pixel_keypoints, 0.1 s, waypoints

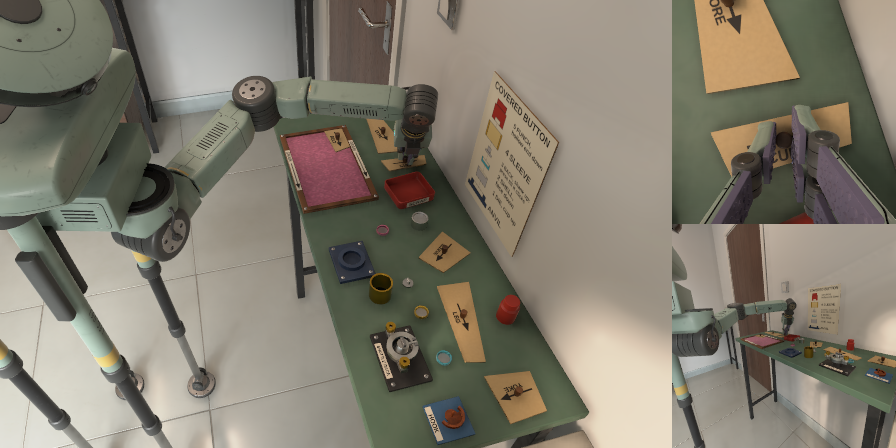R 181 -181 1336, 0 29 96, 100 2 -1, 11. Base. Camera 1740, 1 -68 -73

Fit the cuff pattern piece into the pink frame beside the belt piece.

R571352487562385488570385487 B500500500
